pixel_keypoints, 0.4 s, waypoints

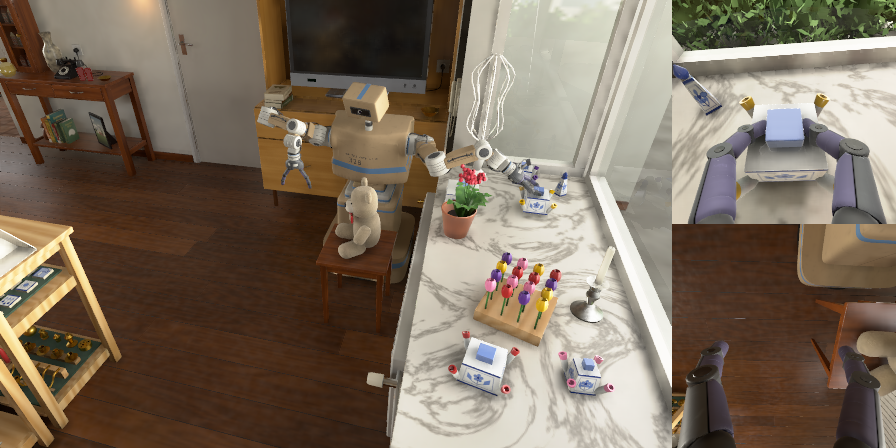R -203 -203 2301, 2 82 57, 96 14 -25, 126, tips 0 -74 146, 0 74 147. L 878 -146 1957, 82 57 8, -31 55 -78, 33, tips 0 26 146, 0 -24 147. Base. Camera 1110, -2 -83 -56

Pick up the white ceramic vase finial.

R458408500 L679421460699454450701448442t500476491i500533485 B500500500
